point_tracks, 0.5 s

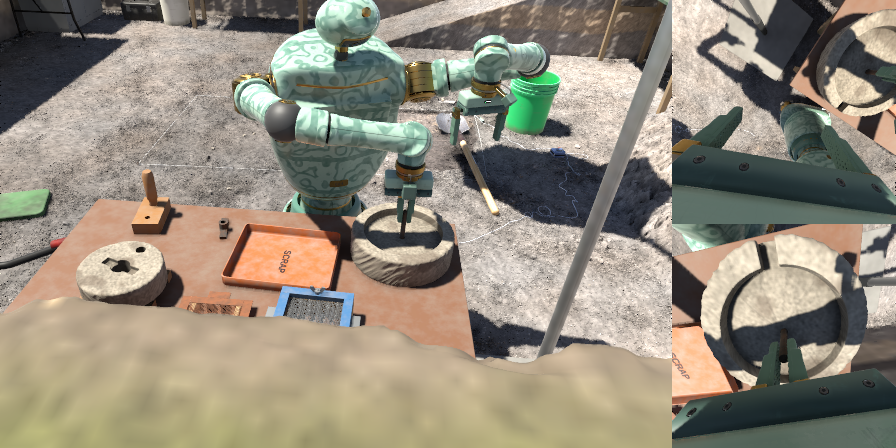R 169 -17 1299, -2 82 57, 100 4 -2, 11. L 355 -221 1339, -2 81 59, -97 13 -21, 110. Base. Camera 863, 2 -81 -59
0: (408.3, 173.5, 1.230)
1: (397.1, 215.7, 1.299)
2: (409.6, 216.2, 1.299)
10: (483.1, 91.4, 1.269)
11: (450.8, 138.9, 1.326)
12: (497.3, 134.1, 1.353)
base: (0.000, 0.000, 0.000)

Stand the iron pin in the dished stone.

0: (407.7, 178.6, 1.238)
1: (398.8, 220.3, 1.307)
2: (406.9, 220.6, 1.307)
10: (483.0, 91.4, 1.269)
11: (450.8, 138.8, 1.326)
12: (497.3, 134.0, 1.353)
